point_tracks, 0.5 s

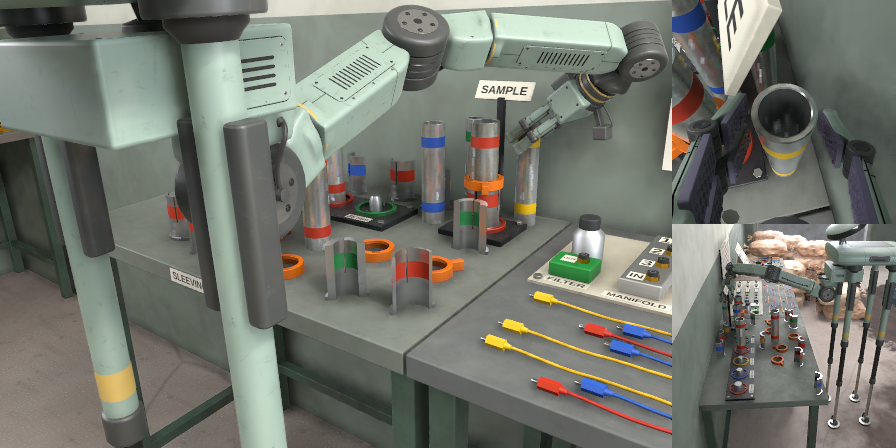R 360 -162 1131, -43 42 80, 79 -25 56, 57. Base. Camera 412, -5 -94 -34
0: (577.2, 98.3, 1.036)
1: (515.9, 139.4, 1.110)
2: (541.1, 132.6, 1.153)
base: (0.000, 0.000, 0.000)

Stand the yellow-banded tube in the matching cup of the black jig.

0: (577.1, 98.3, 1.036)
1: (521.7, 137.8, 1.120)
2: (535.4, 134.1, 1.143)
